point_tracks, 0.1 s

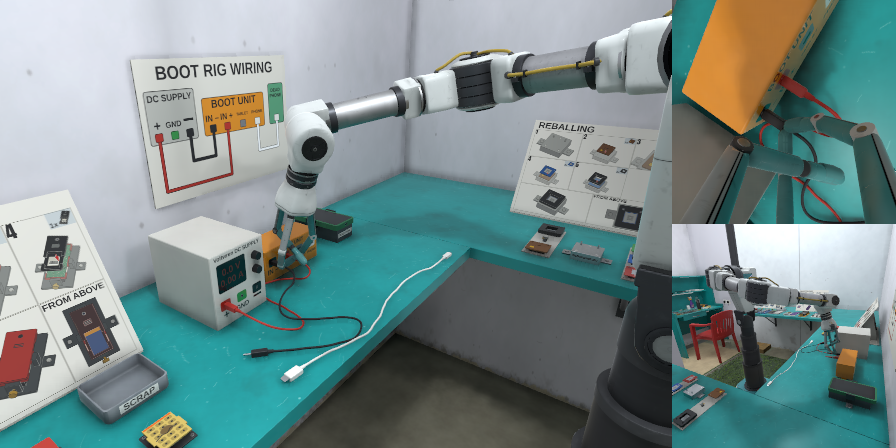R -116 84 953, -24 81 53, 76 49 -42, 31, tips 0 53 155, 5 4 196, -5 4 196. Base. Camera 487, -1 -93 -38
0: (291.7, 216.3, 0.890)
1: (273.0, 255.7, 0.964)
2: (290.0, 268.3, 0.943)
3: (0.000, 0.053, 0.155)
4: (0.005, 0.004, 0.196)
5: (-0.005, 0.004, 0.196)
base: (0.000, 0.000, 0.000)

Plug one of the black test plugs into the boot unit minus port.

0: (294.3, 218.3, 0.888)
1: (274.7, 256.8, 0.963)
2: (293.1, 270.7, 0.940)
4: (-0.009, -0.003, 0.190)
5: (0.010, -0.002, 0.190)
